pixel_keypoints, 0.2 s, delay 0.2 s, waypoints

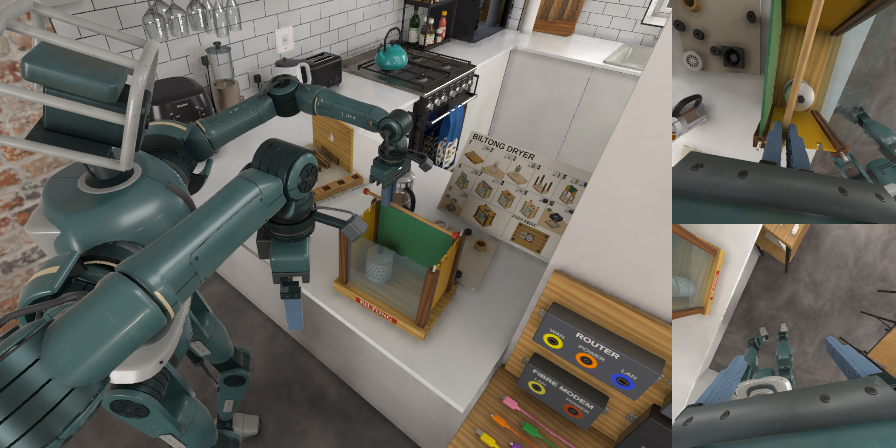R -58 96 599, 0 76 65, 4 65 -76, 110. L 133 -61 1037, 0 76 64, -66 48 -57, 8. Base. Camera 899, 0 -76 -65

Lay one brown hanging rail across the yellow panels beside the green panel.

R454503499 L558410500551473502556467498
